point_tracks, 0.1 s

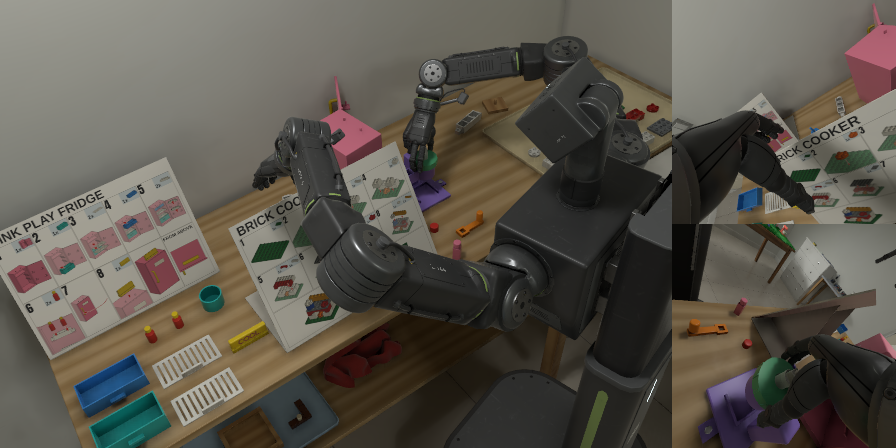R 216 -162 1623, 11 70 70, -46 66 -59, 72, tips 12 -3 105, 20 81 105, 6 82 105, -8 34 55, -18 32 50. L -93 -63 1270, 11 70 70, 73 42 -53, 81, tips 13 10 103, 18 -89 104, 3 -90 105, -11 -90 102, -24 -88 86. Base. Camera 1178, -10 -70 -70
0: (422.3, 116.8, 1.538)
1: (430.1, 145.7, 1.650)
2: (415.7, 168.3, 1.595)
3: (0.012, -0.003, 0.105)
4: (0.020, 0.081, 0.105)
5: (0.006, 0.082, 0.105)
6: (-0.008, 0.034, 0.055)
7: (-0.018, 0.032, 0.050)
10: (275.8, 140.4, 1.186)
11: (304.8, 200.6, 1.243)
12: (268.5, 179.7, 1.297)
13: (0.013, 0.010, 0.103)
14: (0.018, -0.089, 0.104)
15: (0.003, -0.090, 0.105)
16: (-0.011, -0.090, 0.102)
17: (-0.024, -0.088, 0.086)
base: (0.000, 0.000, 0.000)

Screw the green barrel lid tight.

0: (422.2, 116.8, 1.538)
1: (429.4, 146.8, 1.647)
2: (416.4, 167.1, 1.598)
3: (0.012, 0.001, 0.105)
4: (0.020, 0.076, 0.105)
5: (0.006, 0.078, 0.105)
6: (-0.008, 0.034, 0.056)
7: (-0.017, 0.032, 0.049)
